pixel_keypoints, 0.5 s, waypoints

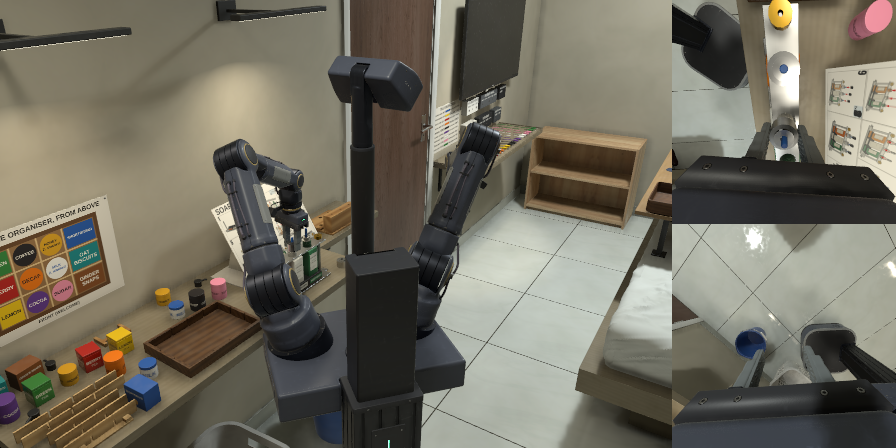R 383 13 1857, 2 91 41, 29 39 -87, 55. L -140 67 1828, 0 91 42, -72 -29 63, 37. Base. Camera 982, -2 -91 -41

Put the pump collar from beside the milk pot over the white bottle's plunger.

R618453500610498500621511500 L455481498455530492459534504 B500500500
